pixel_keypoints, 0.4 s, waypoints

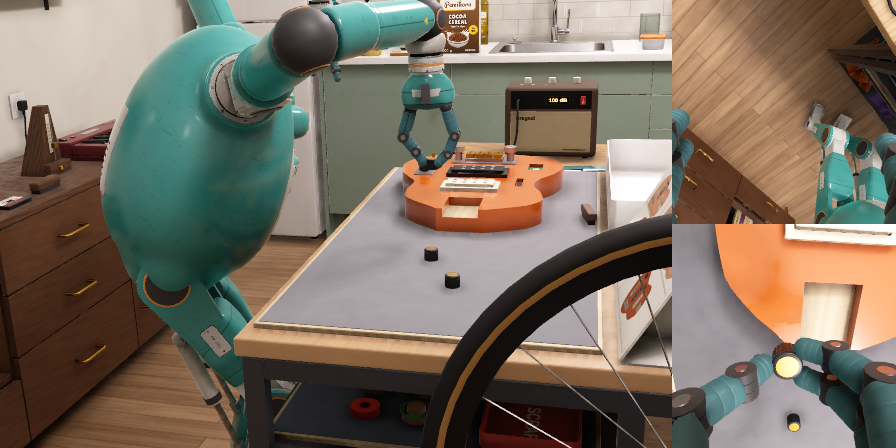R 165 -115 1489, 8 96 28, 98 -3 -19, 12, tips 0 -15 145, 12 15 146, -12 14 146. L -34 -389 2219, 5 96 29, 50 23 -84, 126, tips 0 75 145, 12 -74 147, -12 -74 147. Base. Camera 1324, -4 -96 -29

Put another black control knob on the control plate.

R585276593583370591593370592t500509496i500493497m500493497 L483204500500278500473271500 B500500500
